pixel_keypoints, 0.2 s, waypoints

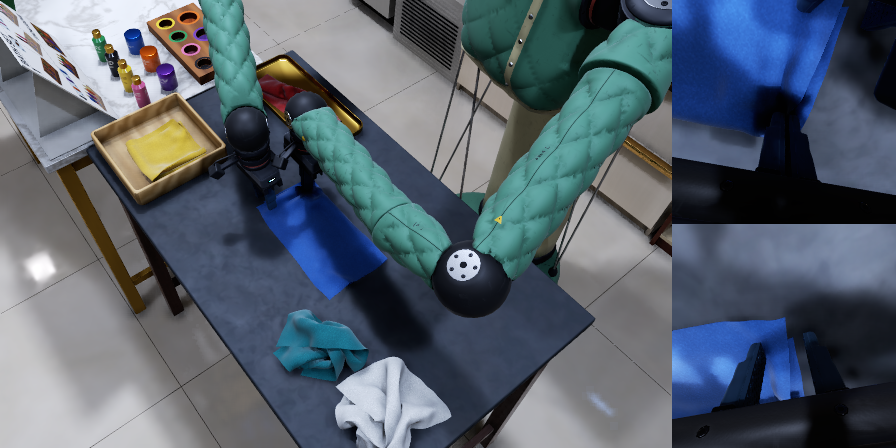R -156 -58 1374, 8 61 79, -61 -60 52, 38. L -66 -95 1405, -3 61 80, -61 -64 46, 2. Base. Camera 1104, 0 -58 -81

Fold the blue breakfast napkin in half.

R421403501437471501423448501 L472380501467430501474442499 B500500500
